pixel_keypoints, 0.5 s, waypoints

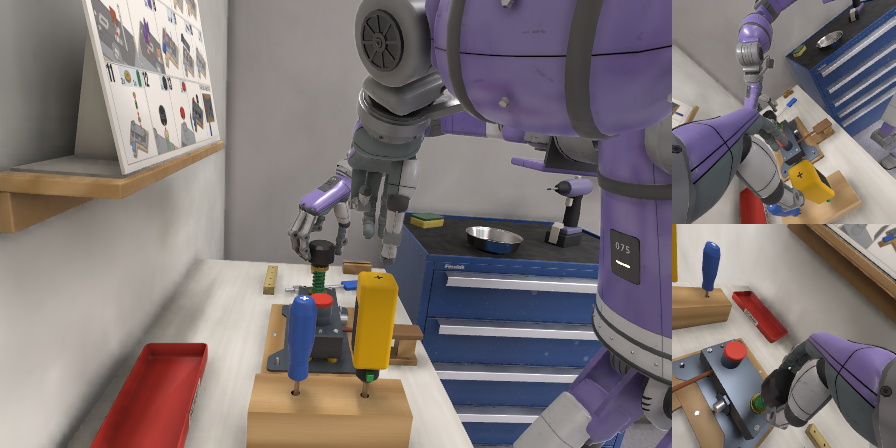R -26 48 761, -8 96 27, -87 7 -49, 52, tips 15 13 124, 23 80 125, 6 81 125, -10 40 66. L 51 16 460, -8 96 26, 6 27 -96, 66, tips 15 -6 124, 24 -87 125, 6 -87 125, -10 -40 66. Base. Camera 403, 9 -96 -26

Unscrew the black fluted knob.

R490442501503545452467530547t500499500i501500500m500500500r500500500 L558355500552540495539502504t500500500i500501500m500500500r500500499 B500500500
